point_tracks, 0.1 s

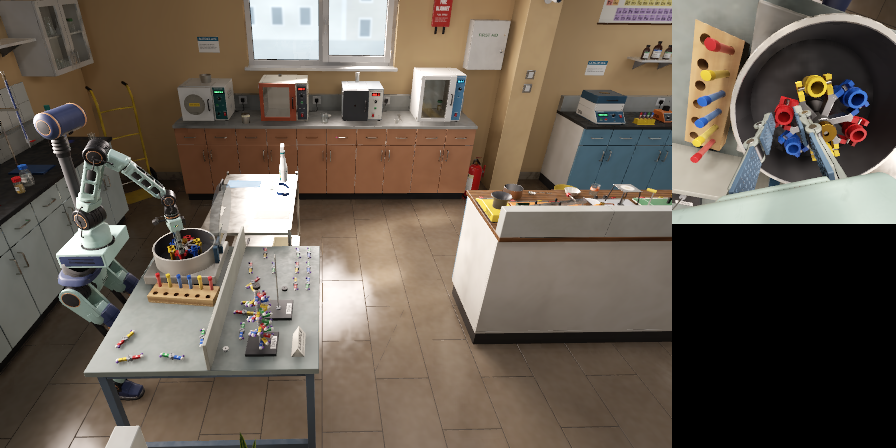R -791 121 2112, 0 86 51, -53 -43 73, 36. Base. Camera 1351, 1 -86 -51
0: (174.2, 226.6, 2.051)
1: (180.3, 249.5, 2.091)
2: (177.5, 244.3, 2.132)
base: (0.000, 0.000, 0.000)

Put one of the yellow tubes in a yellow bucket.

0: (173.3, 223.4, 2.040)
1: (179.5, 246.6, 2.080)
2: (176.7, 241.4, 2.121)
